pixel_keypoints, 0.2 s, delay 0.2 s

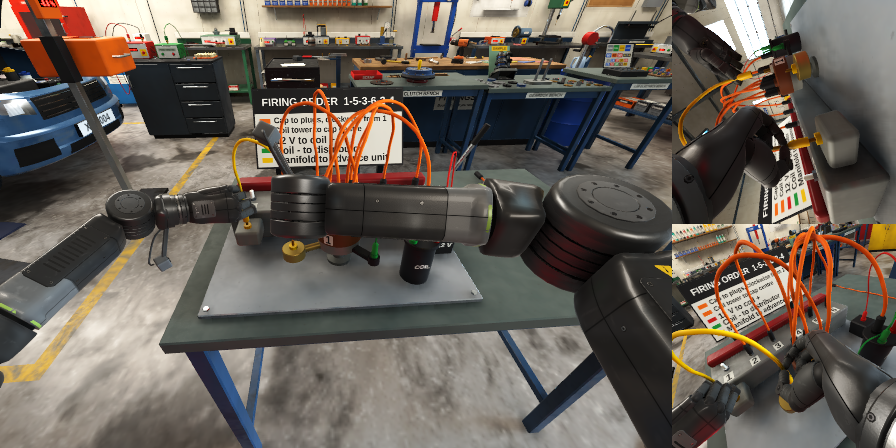R -81 -41 548, -55 19 82, 71 -41 57, 0, tips 17 39 106, 19 54 109, 7 45 62, -10 44 55, -23 42 50. L -212 -44 662, 28 -24 93, -96 -3 28, 0, tips 18 -38 107, 19 -53 108, 6 -46 62, -10 -43 56, -22 -42 50. Base. Head 0 30. Camera 500, 0 -80 -60

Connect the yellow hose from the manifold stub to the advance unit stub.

R490440501t503513493i503486491m500500499r500500499l500500500 L375488503406472503414472503t503480486i504518487m500500500r500500500l500500500 B500500500 E499501
